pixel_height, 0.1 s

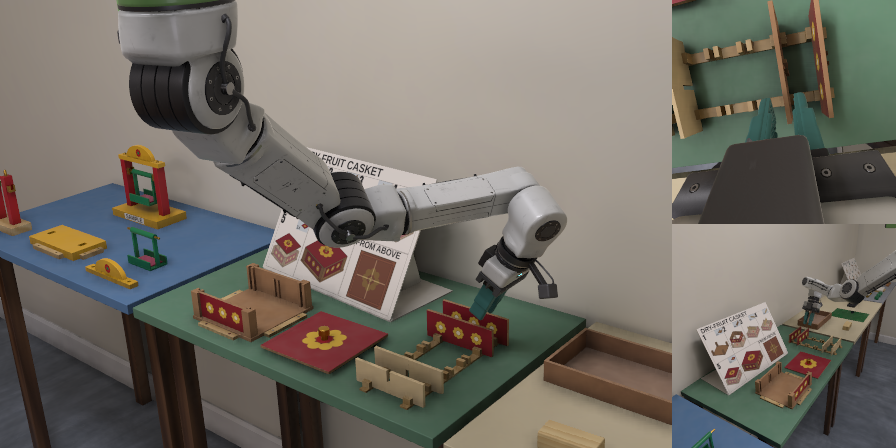R 223 710 1419, -35 88 32, 67 0 74, 22. Base. Camera 810, -2 35 94, 100 6 0

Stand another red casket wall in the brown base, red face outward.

R480314082 B500500500
